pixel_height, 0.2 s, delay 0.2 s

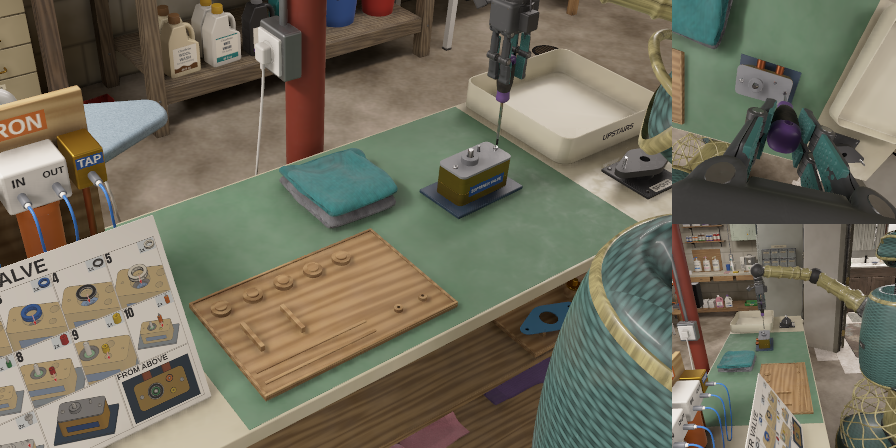R 357 773 1547, 3 100 -3, 79 0 61, 31. Base. Camera 1043, 2 60 80, 100 -3 0

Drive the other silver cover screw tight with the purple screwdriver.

R506068271499403500491 B500500500
